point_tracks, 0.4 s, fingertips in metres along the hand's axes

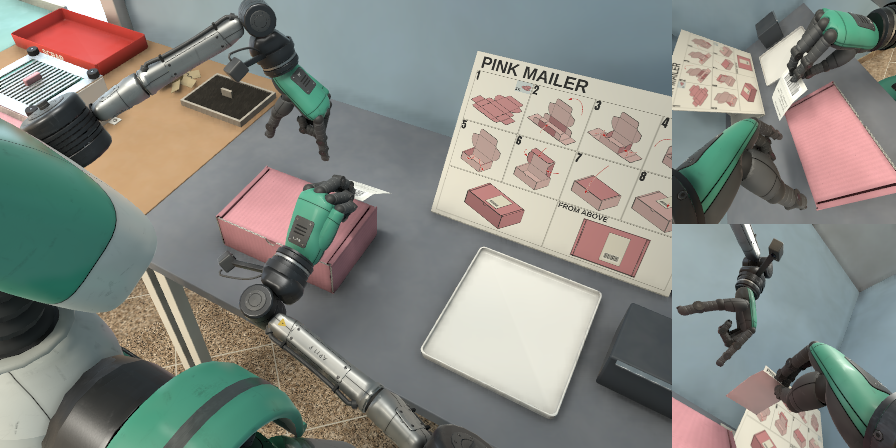R 14 -48 888, 61 -35 71, 7 -87 -49, 0, tips 15 39 124, 24 50 125, 7 50 125, -10 42 56, -22 42 51. L -66 -140 989, -19 62 76, -92 -39 9, 62, tips 15 6 124, 15 -99 126, 7 -43 74, -10 -40 66, -21 -39 60. Base. Camera 783, -5 -69 -72
0: (292.5, 219.1, 0.803)
1: (343.2, 198.1, 0.893)
2: (344.2, 186.6, 0.884)
3 thumb: (0.015, 0.039, 0.124)
4 index: (0.024, 0.050, 0.125)
5 middle: (0.007, 0.050, 0.125)
6 ring: (-0.010, 0.042, 0.056)
7 little: (-0.022, 0.042, 0.051)
10: (307.7, 86.7, 0.897)
11: (275.6, 133.1, 0.992)
12: (318.8, 151.2, 0.985)
13 thumb: (0.015, 0.006, 0.124)
14 index: (0.015, -0.099, 0.126)
15 middle: (0.007, -0.043, 0.074)
16 ring: (-0.010, -0.040, 0.066)
17 little: (-0.021, -0.039, 0.060)
base: (0.000, 0.000, 0.000)

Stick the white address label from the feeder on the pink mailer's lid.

0: (242.8, 219.3, 0.846)
1: (295.5, 197.3, 0.936)
2: (295.7, 186.3, 0.926)
3 thumb: (0.016, 0.052, 0.119)
4 index: (0.022, 0.043, 0.122)
5 middle: (0.005, 0.044, 0.121)
7 little: (-0.021, 0.041, 0.051)
10: (307.7, 86.8, 0.897)
11: (275.7, 133.2, 0.992)
12: (318.8, 151.2, 0.985)
13 thumb: (0.014, 0.006, 0.125)
17 little: (-0.021, -0.039, 0.059)
